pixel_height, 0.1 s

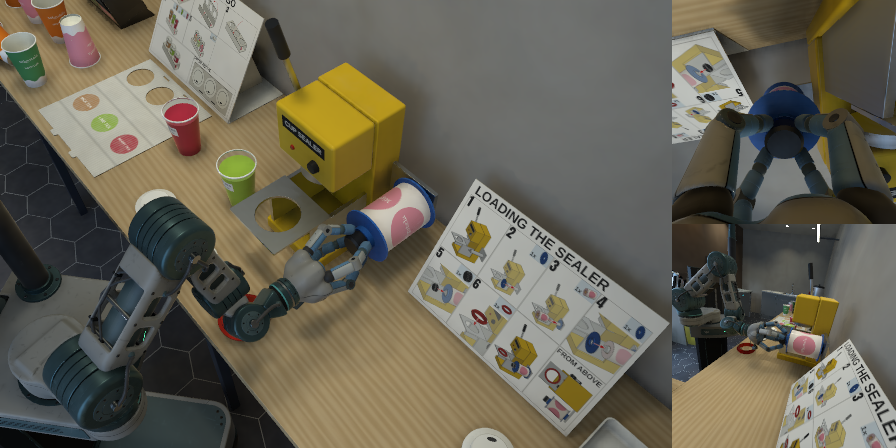R 45 980 711, 76 0 65, -37 -82 43, 46, tips 0 -32 158, 33 0 158, 0 32 158, -32 0 158. Base. Camera 1150, 1 79 62, 100 -1 0

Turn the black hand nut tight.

R353244170524500521482t500519491i470500486m500470486r527500486 B500500500
